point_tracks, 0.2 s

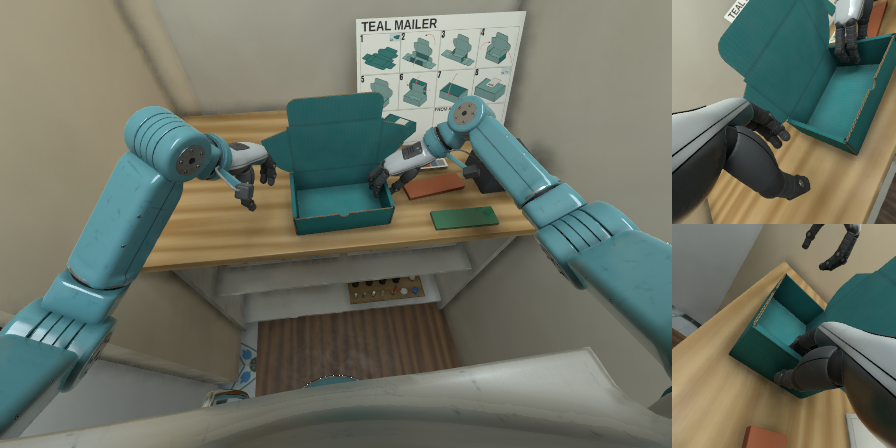R 134 -77 672, -7 55 83, -100 -4 -6, 16, tips 14 53 122, 21 84 127, 4 84 125. L -147 -63 547, 0 55 83, -32 79 -52, 52, tips 15 -13 125, 21 -80 125, 4 -80 125. Base. Head -8 57. Camera 1396, 0 -55 -83
0: (405.3, 152.1, 0.572)
1: (398.8, 190.9, 0.673)
2: (384.0, 190.2, 0.671)
3: (0.014, 0.053, 0.122)
4: (0.021, 0.084, 0.127)
5: (0.004, 0.084, 0.125)
10: (242.1, 141.1, 0.447)
11: (250.0, 204.6, 0.528)
12: (267.3, 177.4, 0.566)
13: (0.015, -0.013, 0.125)
14: (0.021, -0.080, 0.125)
15: (0.004, -0.080, 0.125)
base: (0.000, 0.000, 0.000)
head: (-0.137, 0.987)

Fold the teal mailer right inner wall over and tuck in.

0: (405.3, 152.1, 0.572)
1: (413.7, 191.5, 0.675)
2: (369.0, 189.5, 0.669)
3: (0.015, -0.005, 0.125)
4: (0.021, 0.106, 0.125)
5: (0.004, 0.101, 0.126)
10: (242.1, 141.2, 0.447)
11: (249.9, 204.7, 0.528)
12: (267.4, 177.4, 0.566)
13: (0.015, -0.013, 0.124)
14: (0.022, -0.080, 0.126)
head: (-0.134, 0.987)
